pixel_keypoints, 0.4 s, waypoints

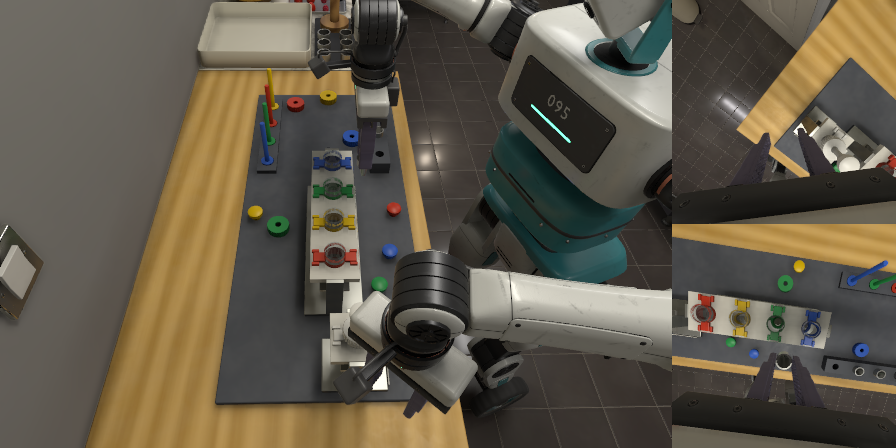R 54 -129 816, -1 61 79, -2 -79 61, 29. L 75 218 569, -2 61 79, -76 -52 39, 50. Base. Camera 777, 2 -61 -79

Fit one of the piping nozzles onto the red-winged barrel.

R505403333503499353503468354 L569696499535720500578774500
